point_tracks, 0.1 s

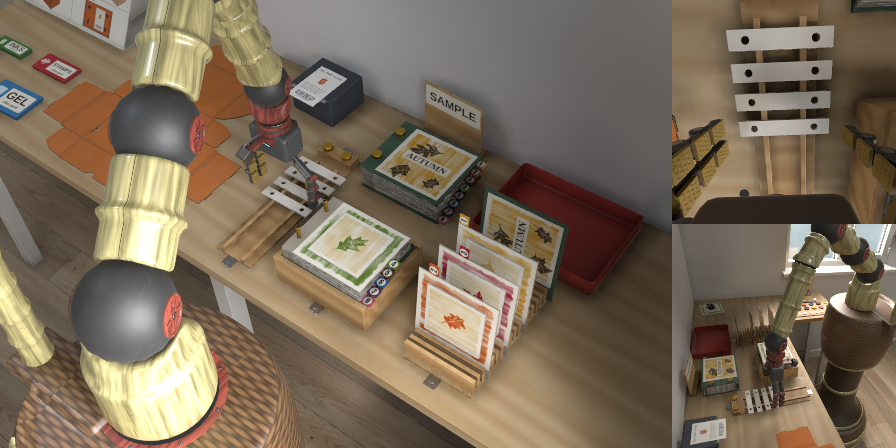R -101 -64 1739, 8 66 75, 78 43 -46, 132. Base. Camera 2075, -8 -66 -75
0: (277.2, 147.6, 1.650)
1: (257.0, 175.7, 1.774)
2: (313.9, 206.7, 1.704)
base: (0.000, 0.000, 0.000)

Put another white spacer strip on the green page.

0: (278.1, 154.1, 1.662)
1: (257.9, 181.7, 1.786)
2: (314.5, 212.7, 1.716)
